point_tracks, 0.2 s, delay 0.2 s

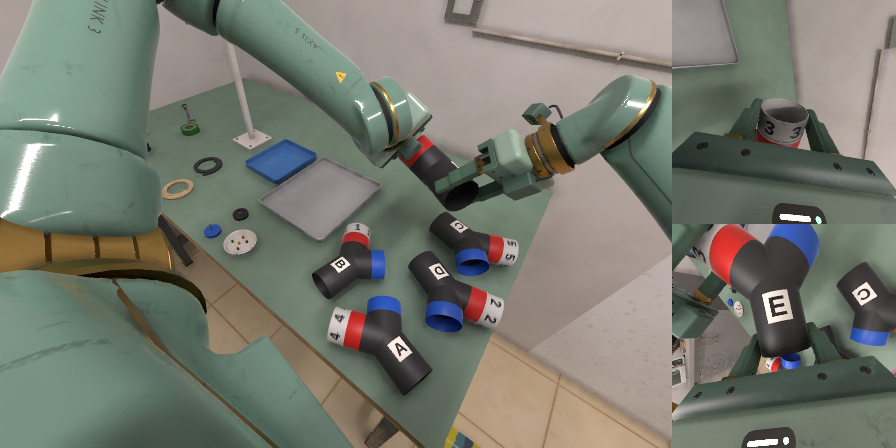R 203 -54 467, -58 31 76, 82 26 51, 61. L 132 -160 527, 40 -14 91, 65 -65 -39, 59. Camera 508, 0 -68 -73
0: (534.3, 156.7, 0.376)
1: (440.0, 183.3, 0.446)
2: (468.3, 198.7, 0.487)
10: (390.1, 129.1, 0.418)
11: (419.7, 123.4, 0.511)
12: (388.9, 155.1, 0.542)

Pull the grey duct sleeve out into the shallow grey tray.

0: (533.5, 154.6, 0.375)
1: (441.8, 184.0, 0.449)
2: (467.8, 198.1, 0.484)
10: (386.3, 125.3, 0.420)
11: (414.4, 122.2, 0.515)
12: (387.7, 150.0, 0.542)
